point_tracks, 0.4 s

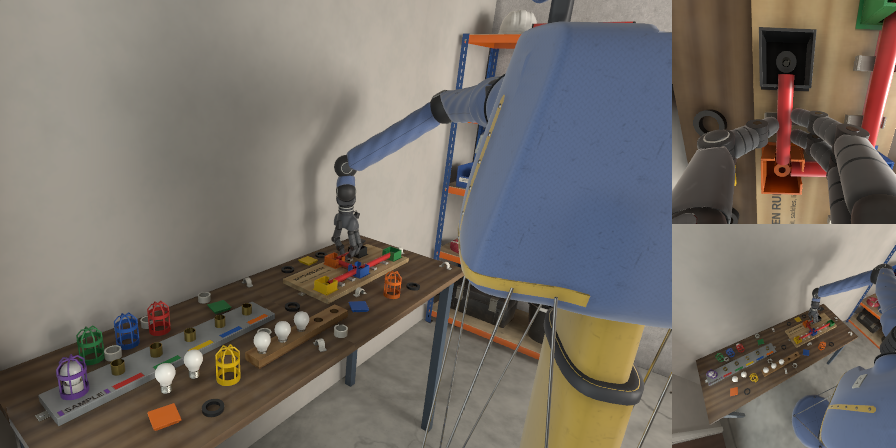R 41 117 1834, 1 92 38, 75 25 -62, 14, tips 0 -18 176, 15 18 177, -15 19 178. Base. Camera 744, 5 -95 -32
0: (345.0, 224.5, 1.788)
1: (341.8, 250.4, 1.844)
2: (348.1, 252.8, 1.823)
3: (0.000, -0.018, 0.176)
4: (0.015, 0.018, 0.177)
5: (-0.015, 0.019, 0.178)
base: (0.000, 0.000, 0.000)

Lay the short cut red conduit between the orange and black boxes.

0: (345.0, 224.7, 1.788)
1: (341.6, 250.5, 1.845)
2: (348.2, 253.0, 1.823)
3: (0.000, -0.019, 0.176)
4: (0.015, 0.020, 0.177)
5: (-0.015, 0.021, 0.178)
